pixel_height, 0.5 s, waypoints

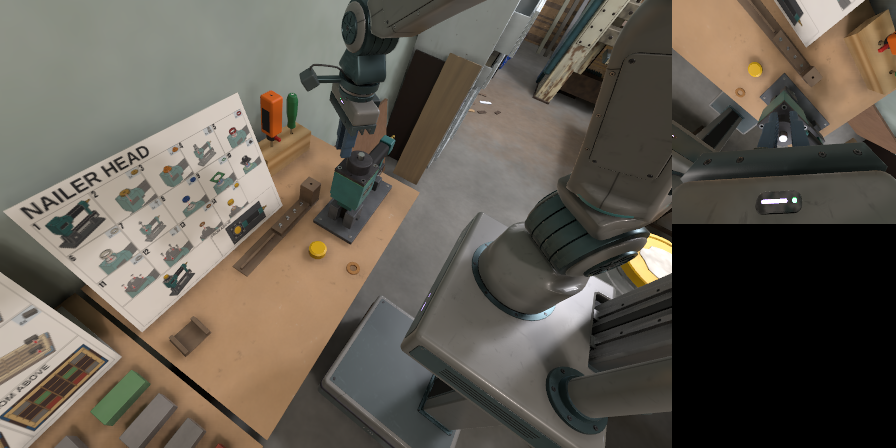R 79 398 493, 0 100 0, -35 0 94, 16. Base. Camera 650, 13 79 59, 99 -16 0

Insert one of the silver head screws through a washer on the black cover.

R286201108500488499505 B500500500
